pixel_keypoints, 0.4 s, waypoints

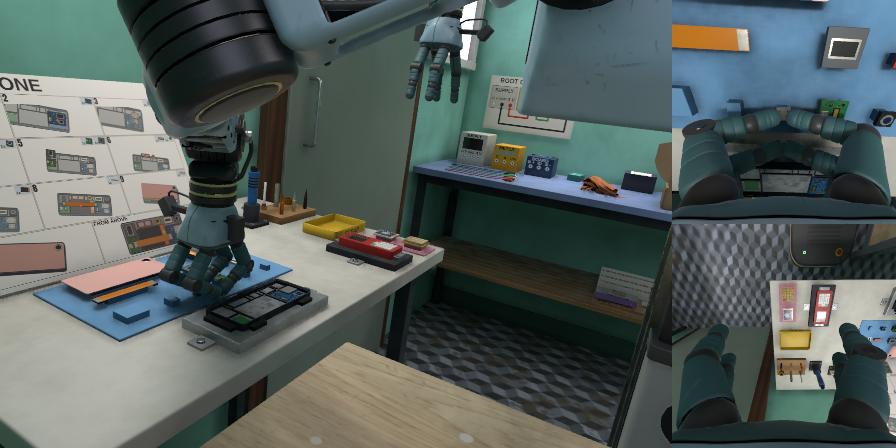R 184 -245 950, -11 96 26, -53 17 -83, 112, tips 19 -66 131, 19 66 131, -19 66 131, -19 -66 131. L -172 100 683, -11 96 26, 49 -18 85, 4, tips 19 9 109, 19 -10 109, -19 -7 109, -19 7 109. Base. Camera 1119, 11 -96 -26

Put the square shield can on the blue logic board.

R606205500 L377468495379593493369600499t500496498i500506496m500503497r500497497 B500500500
